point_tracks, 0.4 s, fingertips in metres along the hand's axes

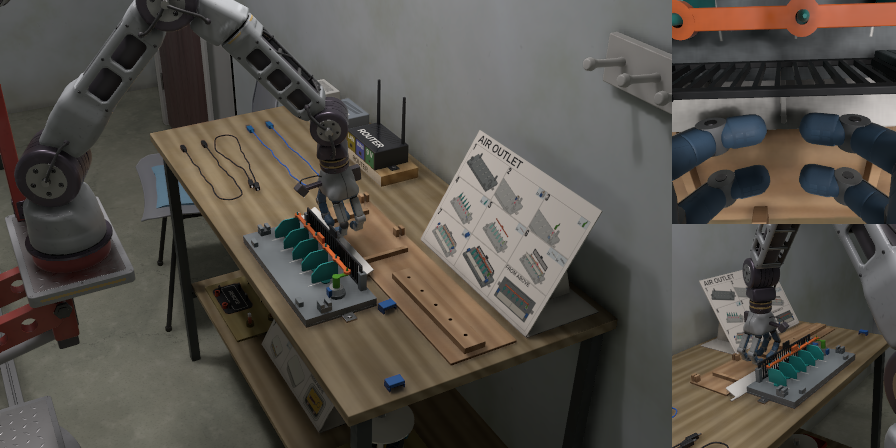R 14 7 1777, 11 82 56, -44 -47 77, 19, tips 18 -18 131, 18 17 131, -18 17 131, -18 -17 131. Base. Camera 980, -1 -85 -52
0: (335.5, 177.9, 1.710)
1: (345.6, 230.8, 1.762)
2: (337.5, 222.1, 1.792)
3 thumb: (0.018, -0.018, 0.131)
4 index: (0.018, 0.017, 0.131)
5 middle: (-0.018, 0.017, 0.131)
6 ring: (-0.018, -0.017, 0.131)
base: (0.000, 0.000, 0.000)

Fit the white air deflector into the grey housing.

0: (332.1, 178.9, 1.708)
1: (347.6, 230.1, 1.762)
2: (339.4, 221.4, 1.792)
4 index: (0.018, 0.018, 0.131)
5 middle: (-0.018, 0.018, 0.131)
6 ring: (-0.018, -0.018, 0.131)
